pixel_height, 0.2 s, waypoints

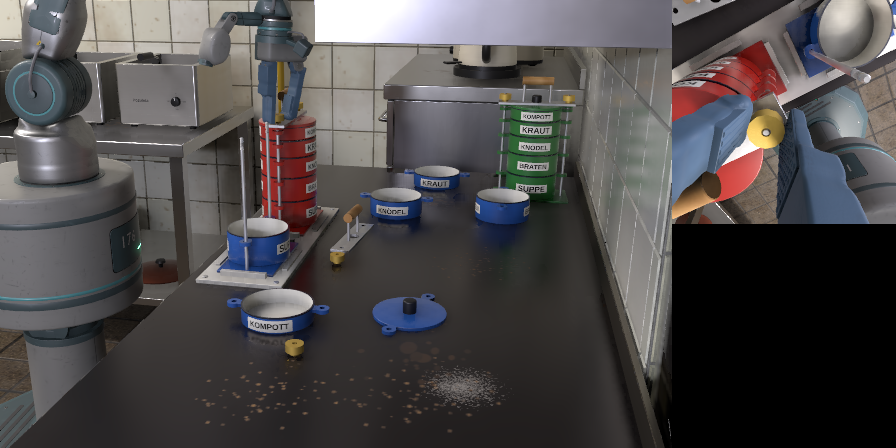R -120 267 1434, -6 100 -4, -83 -7 -56, 25. Base. Camera 505, 0 32 95, 100 0 0

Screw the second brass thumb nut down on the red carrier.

R270115238499500500493 B500500500
